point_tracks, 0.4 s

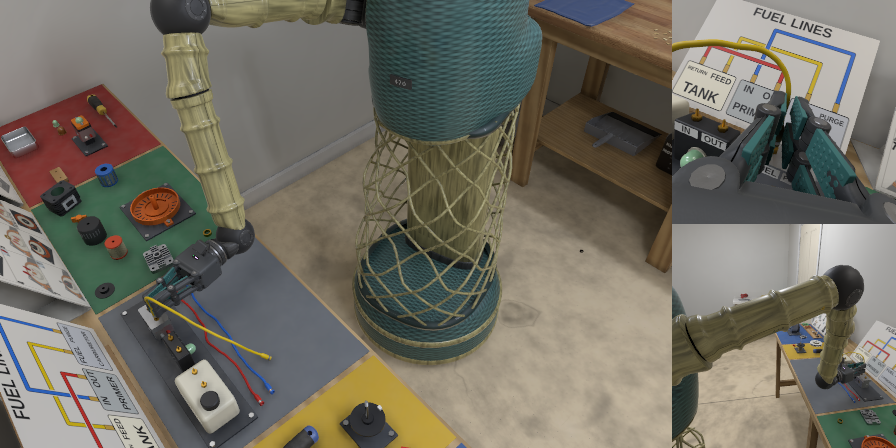R -367 159 1187, -61 58 -54, -79 -40 46, 8. Camera 1039, -8 -70 -71
0: (198.4, 264.6, 1.253)
1: (159.6, 304.1, 1.181)
2: (150.7, 297.8, 1.194)

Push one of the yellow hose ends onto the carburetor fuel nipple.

0: (198.3, 267.0, 1.256)
1: (158.7, 306.2, 1.187)
2: (152.3, 301.7, 1.196)
